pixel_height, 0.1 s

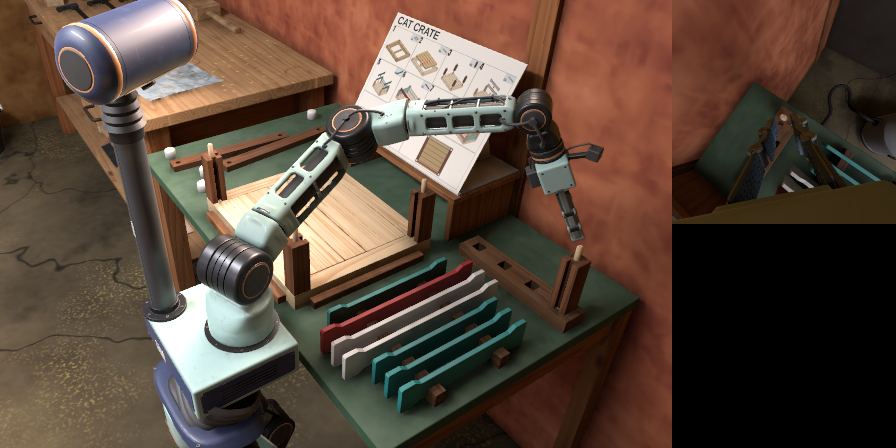R 496 738 1019, 45 89 -7, -15 0 -99, 25. Base. Camera 1001, 0 58 81, 100 0 0

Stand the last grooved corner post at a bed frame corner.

R579238232500506495500 B500500500
